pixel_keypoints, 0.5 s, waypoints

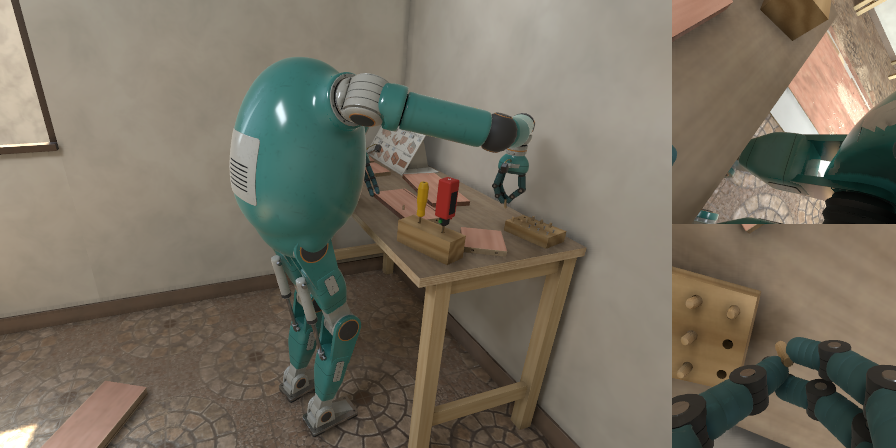R 554 -83 1340, -2 91 41, -76 -28 58, 0, tips 0 -6 144, 12 10 147, -12 1 144. L 104 -145 1423, 16 85 -50, -45 -38 -80, 126, tips 0 75 145, 12 -74 147, -12 -73 147. Base. Camera 1325, 1 -91 -41

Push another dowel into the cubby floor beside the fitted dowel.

R615402567610452565604450562t500511495i500485494m500496497 L522396500t500500500i500500500m500500500 B500500500
